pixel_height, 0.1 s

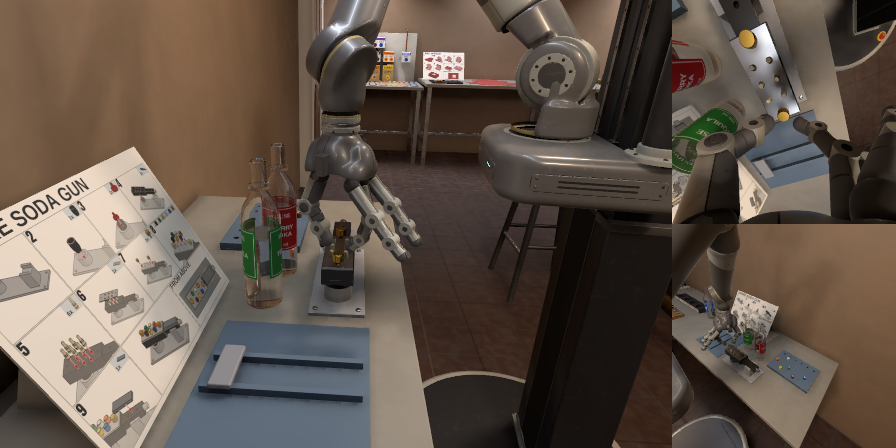R 11 312 688, 1 100 -2, 88 -2 -48, 24, tips 0 -25 176, 30 123 158, 0 23 178, -30 123 159. Base. Camera 451, 1 39 92, 100 -2 0

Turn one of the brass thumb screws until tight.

R338236139501491501493t500505500i500501500m500495500r500502498 B500500500
